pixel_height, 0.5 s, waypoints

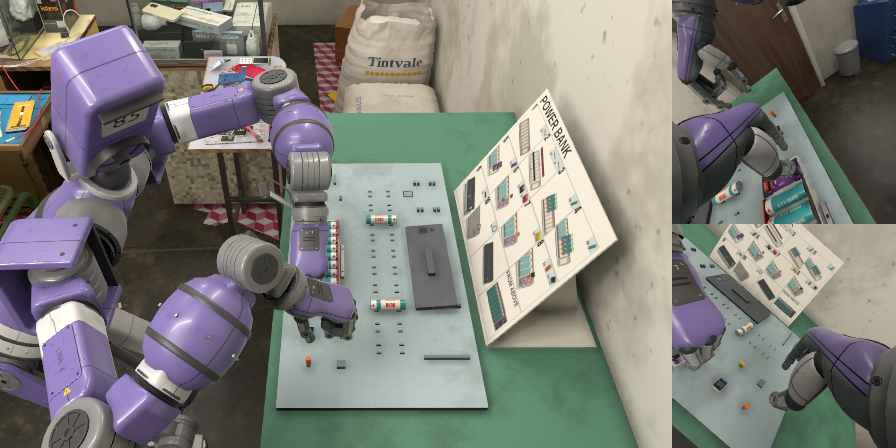R -19 799 609, 0 100 0, 98 0 17, 25, tips 15 19 124, 15 74 125, 6 43 74, -10 40 66. L -64 865 750, 0 100 0, -3 0 100, 9, tips 15 -30 125, 15 -64 125, 6 -43 74, -10 -40 66. Base. Camera 911, -1 68 73, 100 1 0

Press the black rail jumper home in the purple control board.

R327332112t500500500i500500500m500500500r500500500 L303295037501500500501t500500500i499500500m500500500r500500500 B500499500
